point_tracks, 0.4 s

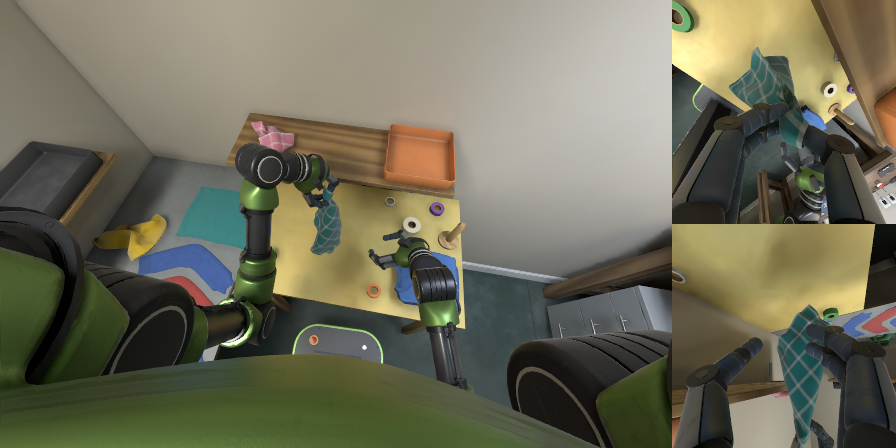R 135 67 763, -53 -6 85, -61 73 -32, 47, tips 0 -33 146, 12 32 146, -12 32 147. L -28 -70 683, 26 37 89, 81 -58 1, 0, tips 0 3 142, 12 -4 144, -12 -6 145. Base. Camera 957, 0 -46 -89
0: (411.4, 251.8, 0.661)
1: (386.2, 237.1, 0.774)
2: (373.8, 254.1, 0.752)
3: (0.000, -0.033, 0.146)
4: (0.012, 0.032, 0.146)
5: (-0.012, 0.032, 0.147)
10: (309.1, 172.2, 0.575)
11: (327.7, 194.5, 0.683)
12: (321.6, 198.9, 0.683)
13: (0.000, 0.003, 0.142)
14: (0.012, -0.004, 0.144)
15: (-0.012, -0.006, 0.145)
base: (0.000, 0.000, 0.000)

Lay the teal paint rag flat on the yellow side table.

0: (412.2, 263.5, 0.687)
1: (386.7, 243.8, 0.793)
2: (373.2, 259.2, 0.770)
3: (0.000, -0.033, 0.145)
5: (-0.012, 0.033, 0.147)
10: (311.3, 173.0, 0.575)
11: (329.1, 195.0, 0.683)
12: (323.0, 199.3, 0.683)
13: (0.000, -0.011, 0.134)
14: (0.012, 0.007, 0.139)
15: (-0.012, 0.007, 0.138)
